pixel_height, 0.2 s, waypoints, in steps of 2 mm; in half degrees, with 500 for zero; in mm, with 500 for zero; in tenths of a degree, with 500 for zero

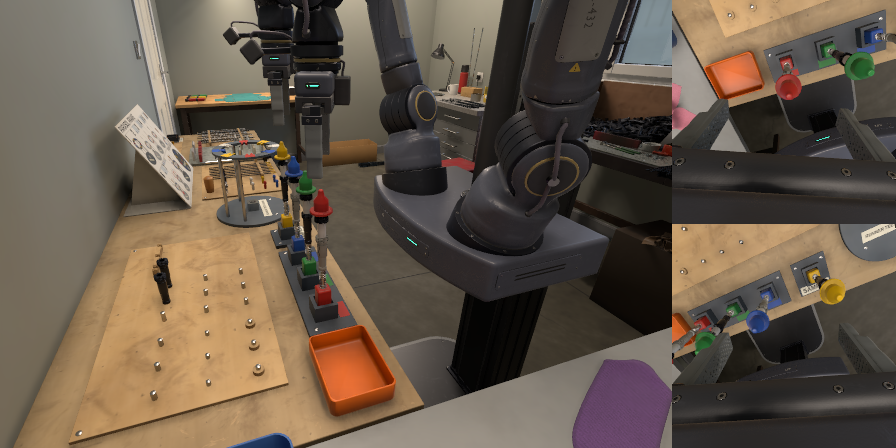R -112 133 773, 0 100 0, -2 0 100, 108. L -25 155 532, 0 100 0, 7 0 100, 109. Base. Camera 1230, 0 45 89, 100 0 0

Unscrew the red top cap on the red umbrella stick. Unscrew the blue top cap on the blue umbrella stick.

R294134531500514500438 L323162531500537500439 B501500500
